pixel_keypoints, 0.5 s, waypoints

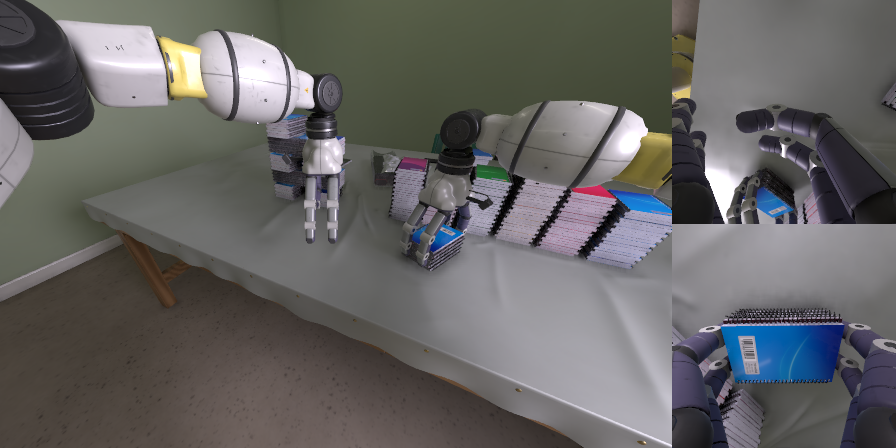R 305 60 721, 0 85 53, -81 32 -50, 157, tips 29 -93 234, 29 90 234, -29 90 234, -29 -92 234. L -33 -31 735, 2 86 51, 4 -51 86, 81, tips 29 -42 172, 29 -149 218, -29 -149 218, -29 -29 206. Camera 474, 0 -85 -53

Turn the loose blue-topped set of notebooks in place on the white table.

R603483511608519504578547517t500503502i500486502m500487502r500515502 L487431499485474502494496496t500500499i500500500m500500500r500498497
